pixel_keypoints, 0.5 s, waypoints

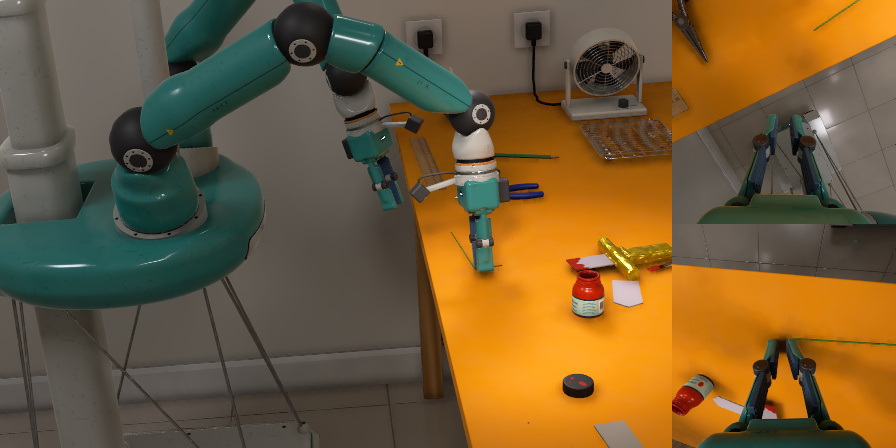R 232 57 1764, 10 98 18, -12 -17 98, 14. L 98 -45 1988, 34 91 23, -44 38 -82, 16. Camera 766, -7 -92 -38

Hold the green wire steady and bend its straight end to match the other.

R645422531661531534650527529 L531367500
